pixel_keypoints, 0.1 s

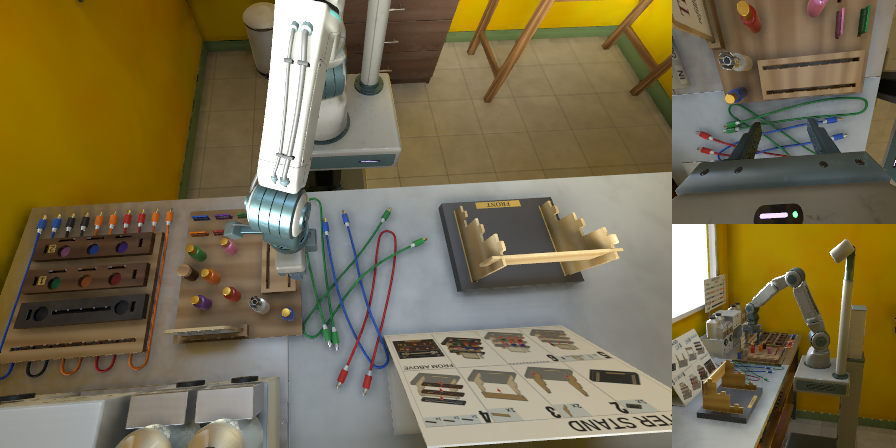R -79 69 613, -1 40 92, -7 -92 40, 65. Base. Camera 740, 1 -40 -92

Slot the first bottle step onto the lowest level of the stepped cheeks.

R420521512433582510434523510
